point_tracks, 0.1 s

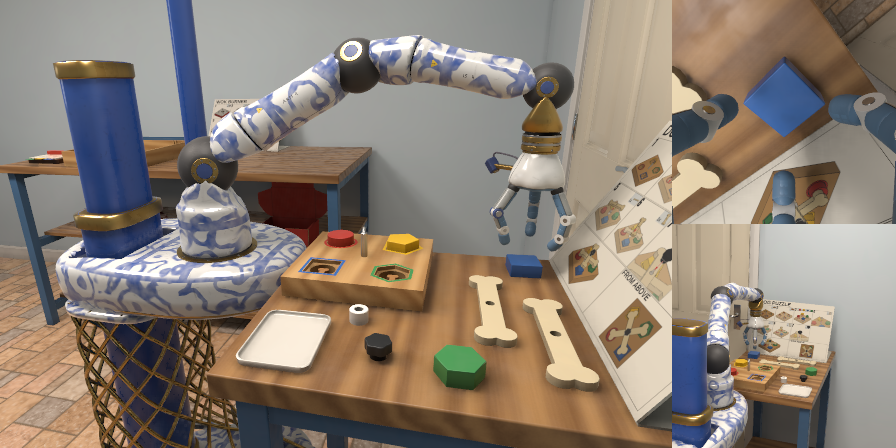R 342 22 763, 2 95 30, 100 -4 6, 70, tips 0 -43 147, 37 21 146, -37 21 146. Base. Camera 336, -2 -95 -31
0: (536.7, 167.9, 0.726)
1: (503.7, 236.3, 0.760)
2: (552.8, 234.1, 0.766)
3: (0.000, -0.043, 0.147)
4: (0.037, 0.021, 0.146)
5: (-0.037, 0.021, 0.146)
base: (0.000, 0.000, 0.000)

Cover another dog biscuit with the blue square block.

0: (536.1, 172.8, 0.729)
1: (503.2, 240.7, 0.763)
2: (552.4, 238.5, 0.768)
3: (0.000, -0.042, 0.147)
4: (0.036, 0.021, 0.146)
